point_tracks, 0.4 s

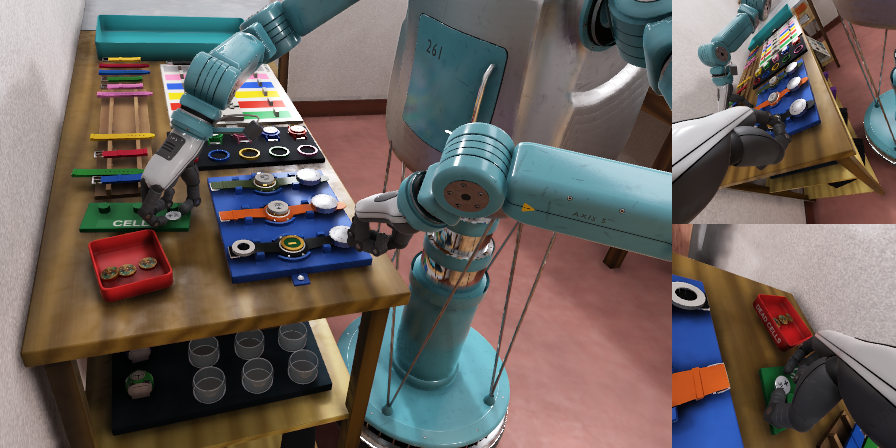R -255 -7 820, -10 81 57, -59 41 -69, 14, tips 17 27 106, 18 68 108, 6 43 74. L 53 56 670, -9 82 56, 66 47 -58, 0, tips 33 -78 94, 29 -109 121, 5 -40 64. Base. Camera 1297, 11 -81 -57
0: (165.9, 150.4, 0.751)
1: (180.8, 214.5, 0.832)
2: (163.3, 223.3, 0.808)
3: (0.017, 0.027, 0.106)
4: (0.018, 0.068, 0.108)
5: (0.006, 0.043, 0.074)
10: (391.0, 185.8, 0.603)
11: (382.3, 270.8, 0.664)
12: (371.3, 262.6, 0.676)
13: (0.033, -0.078, 0.094)
14: (0.029, -0.109, 0.121)
15: (0.005, -0.040, 0.064)
base: (0.000, 0.000, 0.000)

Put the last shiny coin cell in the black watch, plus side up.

0: (166.1, 151.6, 0.753)
1: (179.7, 216.1, 0.831)
2: (164.7, 223.7, 0.811)
3: (0.017, 0.031, 0.106)
4: (0.018, 0.064, 0.108)
10: (390.9, 185.7, 0.603)
11: (382.3, 270.6, 0.664)
12: (371.2, 262.5, 0.676)
14: (0.029, -0.109, 0.122)
